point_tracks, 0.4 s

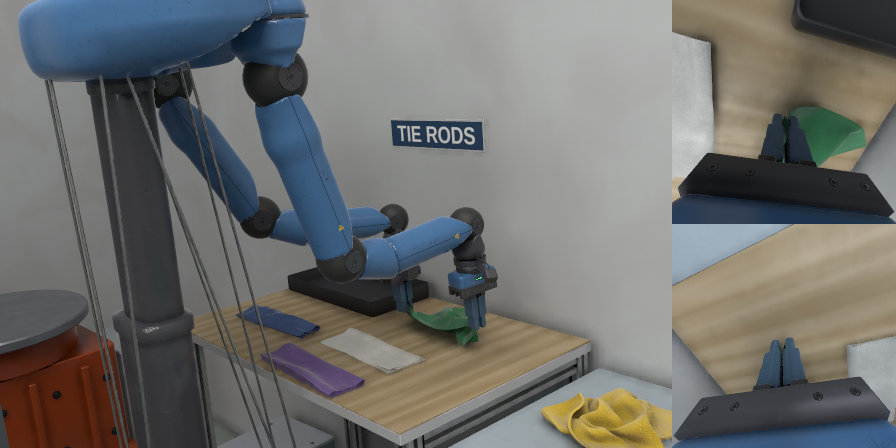R 309 215 1715, 15 96 25, -87 25 -43, 7. L 170 202 1932, 15 95 26, 77 -28 58, 9. Base. Camera 1544, -9 -97 -22
0: (470.1, 269.4, 1.684)
1: (480.7, 319.0, 1.721)
2: (470.9, 322.8, 1.709)
10: (397.4, 258.9, 1.901)
11: (407.9, 302.7, 1.941)
12: (399.4, 306.7, 1.923)
base: (0.000, 0.000, 0.000)

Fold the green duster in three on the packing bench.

0: (455.7, 250.3, 1.670)
1: (473.0, 295.6, 1.717)
2: (465.1, 301.0, 1.706)
10: (381.5, 236.8, 1.881)
11: (397.9, 277.5, 1.930)
12: (390.9, 282.3, 1.917)
